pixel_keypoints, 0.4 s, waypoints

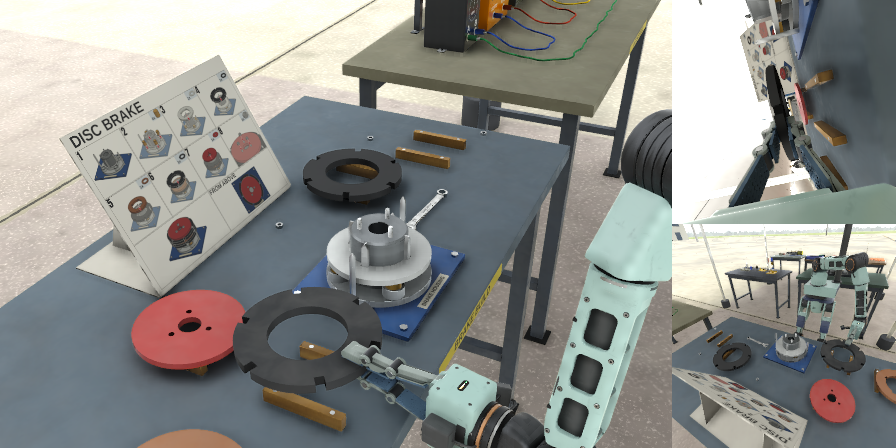R 31 180 964, -78 -31 54, 4 84 54, 14. Base. Camera 758, -3 -84 -53

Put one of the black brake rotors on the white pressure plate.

R602755501524684503525701496 B500500500
